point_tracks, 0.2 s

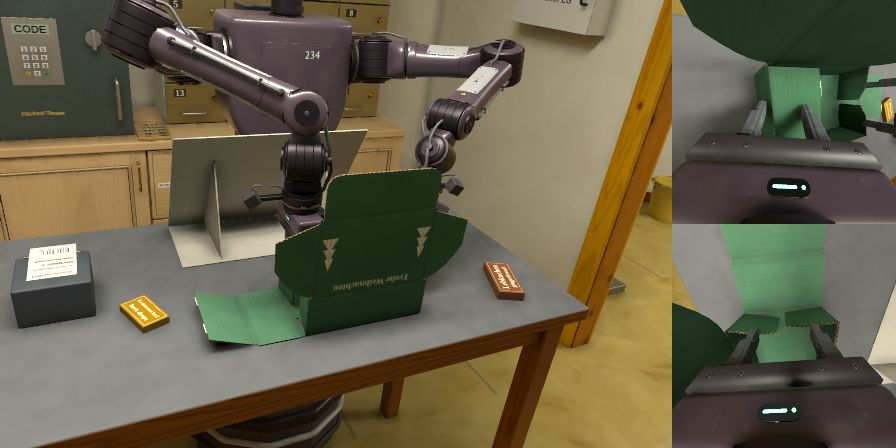R -69 81 954, -8 89 44, -39 -44 81, 74. L 129 60 1020, -32 95 -7, -87 -32 -39, 50. Base. Camera 593, 8 -89 -44
0: (300.3, 207.6, 0.901)
1: (306.1, 281.4, 0.916)
2: (288.7, 255.2, 0.992)
10: (420.8, 195.7, 1.028)
11: (386.8, 248.8, 1.007)
12: (416.5, 259.5, 1.034)
base: (0.000, 0.000, 0.000)

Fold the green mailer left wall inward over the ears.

0: (299.5, 211.9, 0.903)
1: (305.0, 285.3, 0.919)
2: (287.8, 258.5, 0.995)
10: (418.8, 197.3, 1.028)
11: (386.5, 251.7, 1.009)
12: (416.4, 261.0, 1.036)
